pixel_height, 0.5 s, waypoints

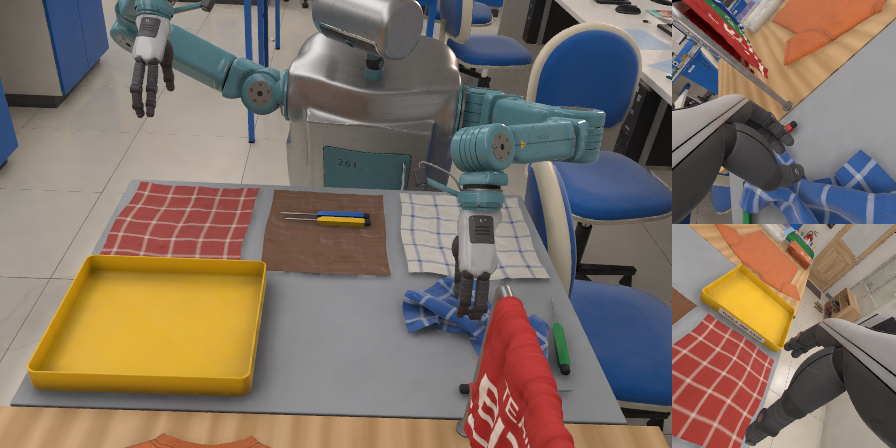R -298 454 1052, 0 100 0, -13 0 -99, 96, tips 15 -12 123, 21 106 124, 4 106 125. L 214 596 692, 0 100 5, -3 -5 100, 26, tips 15 -26 124, 21 -68 126, 4 -68 126. Base. Camera 685, 3 56 83, 100 -5 0

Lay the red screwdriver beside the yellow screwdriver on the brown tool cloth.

R158096232 L500343075494499500501t500500500i500500500m500500500 B500500500
